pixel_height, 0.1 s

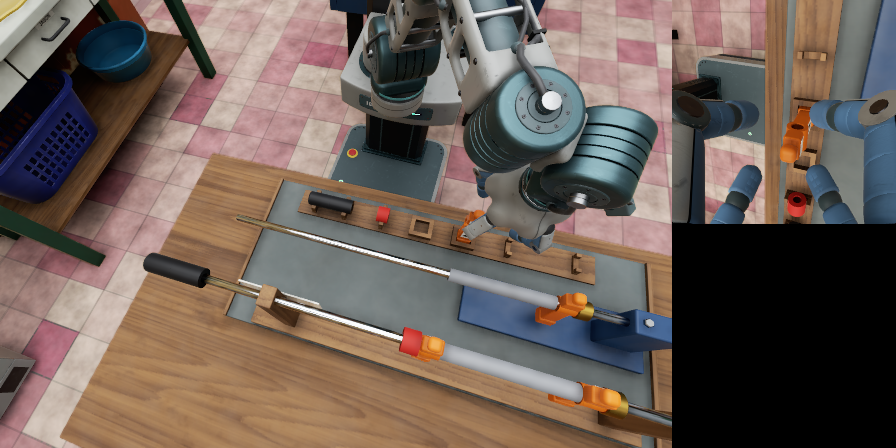R 234 517 250, 9 96 28, -85 21 -48, 63, tips 0 -41 157, 41 0 157, 0 41 157, -41 0 157. Base. Camera 681, -7 91 42, 100 7 0

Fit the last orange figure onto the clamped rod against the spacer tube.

R499209162505504500499i500500500m500500500r500500500 B500500500
